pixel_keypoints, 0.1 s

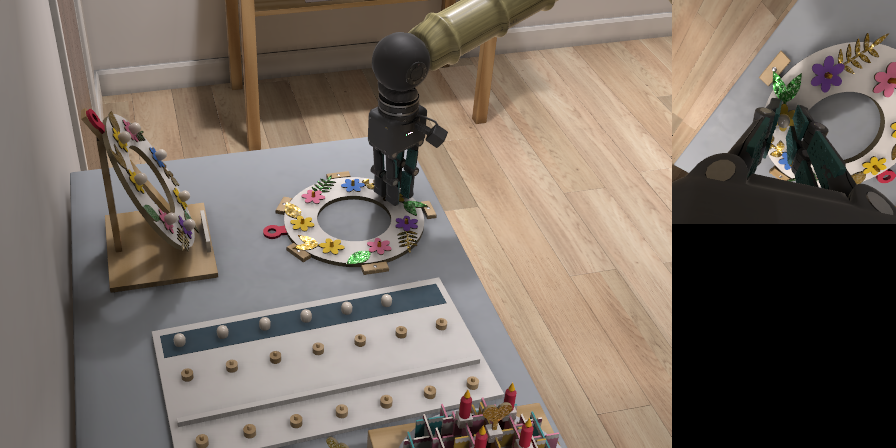R 95 -62 1580, -1 78 63, -77 39 -50, 19. Camera 961, 1 -79 -62

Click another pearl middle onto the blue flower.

R561346498
